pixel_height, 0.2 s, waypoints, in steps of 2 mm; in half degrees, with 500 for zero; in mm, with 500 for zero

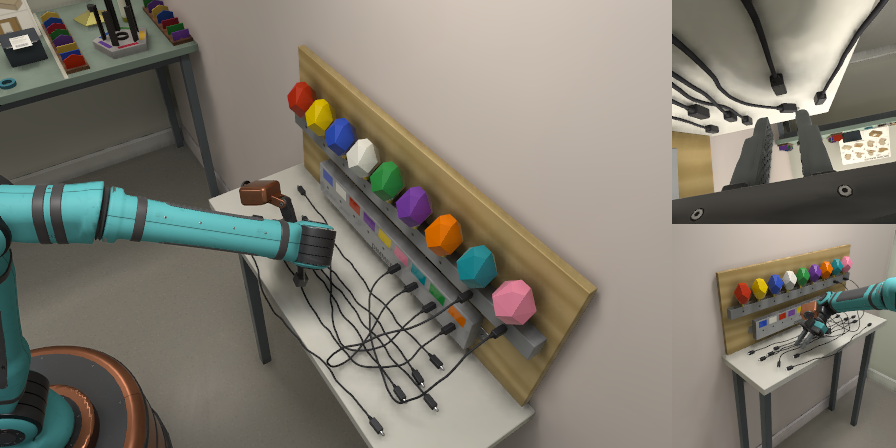R -134 888 805, -41 62 67, -86 0 -52, 22. Camera 1761, 0 72 69, 100 0 0

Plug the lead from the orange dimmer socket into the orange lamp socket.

R275241421500501500500
